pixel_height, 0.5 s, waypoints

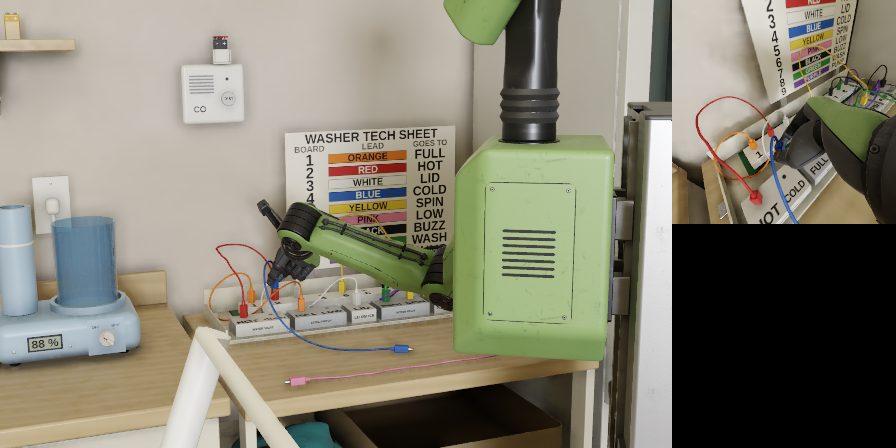R -122 437 1735, -54 75 38, 57 0 82, 2, tips 15 34 124, 16 58 125, 7 44 66, -10 42 59. Base. Camera 542, 0 19 98, 100 1 0

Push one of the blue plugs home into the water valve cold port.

R277286087500499500498t501506499i501495499m500500499r500500500
